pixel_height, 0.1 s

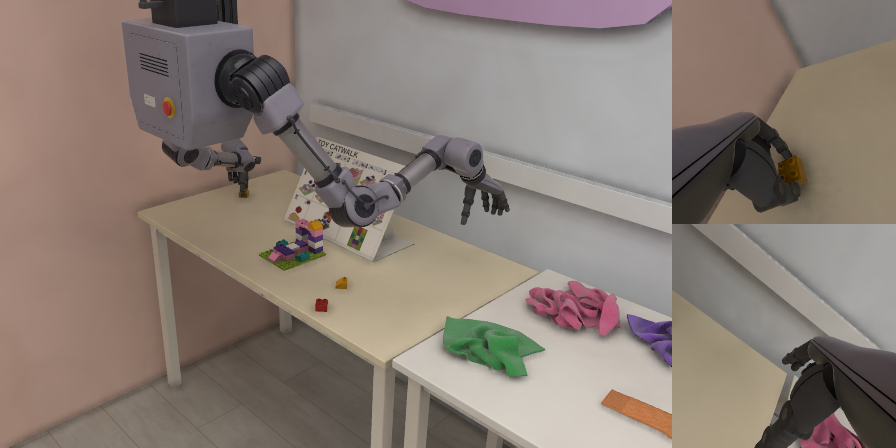R 386 714 1659, 0 100 0, 73 0 68, 96, tips 15 -12 123, 26 105 124, 5 106 125, -16 106 122, -40 102 103. L -333 907 2315, 0 100 0, 5 0 -100, 17, tips 15 -23 124, 22 -67 126, 5 -43 74, -11 -40 66, -27 -38 59. Base. Camera 910, 0 41 91, 100 -1 0

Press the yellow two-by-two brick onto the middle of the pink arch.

R476214195t500500500 L242189003500500500483t504468489i497529487m500500497r500500497l500500497
